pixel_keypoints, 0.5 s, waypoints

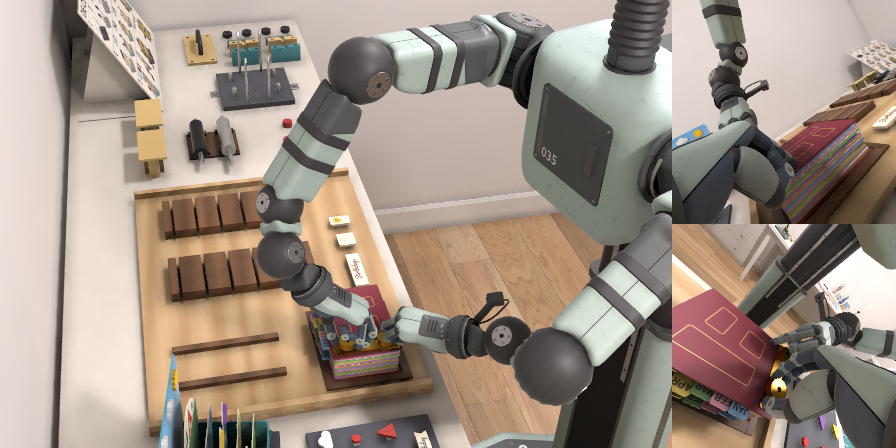R 18 179 1422, -1 80 60, 100 3 -2, 22, tips 13 22 105, 20 56 105, 5 56 106, -8 33 55. L 91 171 1456, -47 31 83, 84 45 30, 0, tips 18 -37 68, 14 -42 105, 5 -36 63, -8 -34 56. Base. Camera 1087, 1 -80 -60

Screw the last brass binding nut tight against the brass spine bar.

R512583501508664506514676496t503526490i497488496m499484493r500500495 L596633501561663501551655501t501500500i499497500m500500500r500500499
